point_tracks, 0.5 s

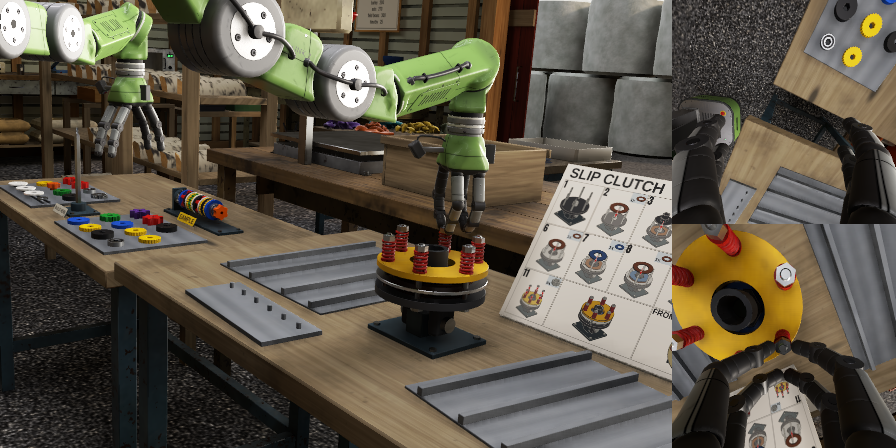R 198 1 1227, -6 97 22, -20 -23 95, 17, tips 18 -17 146, 18 16 145, -18 7 146, -18 -8 145. L -438 -164 1588, -5 97 22, 46 -18 87, 126, tips 19 74 147, 18 -74 147, -18 -74 146, -18 74 147. Base. Camera 1250, 6 -97 -22
0: (462.1, 151.1, 1.200)
1: (459.1, 225.9, 1.209)
2: (451.3, 220.9, 1.244)
3: (0.018, -0.017, 0.146)
4: (0.018, 0.016, 0.145)
5: (-0.018, 0.007, 0.146)
6: (-0.018, -0.008, 0.145)
10: (129.4, 89.6, 1.561)
11: (153.0, 143.7, 1.652)
12: (104.9, 149.5, 1.525)
13: (0.019, 0.074, 0.147)
14: (0.018, -0.074, 0.147)
15: (-0.018, -0.074, 0.146)
16: (-0.018, 0.074, 0.147)
base: (0.000, 0.000, 0.000)

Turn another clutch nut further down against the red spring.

0: (460.9, 135.1, 1.185)
1: (462.0, 211.5, 1.192)
2: (446.1, 206.0, 1.230)
3: (0.018, -0.020, 0.147)
4: (0.018, 0.020, 0.146)
5: (-0.018, 0.019, 0.147)
6: (-0.018, -0.019, 0.146)
10: (129.3, 89.5, 1.561)
11: (153.0, 143.6, 1.651)
12: (104.8, 149.5, 1.525)
13: (0.018, 0.073, 0.148)
14: (0.018, -0.073, 0.147)
15: (-0.018, -0.075, 0.146)
16: (-0.018, 0.075, 0.146)
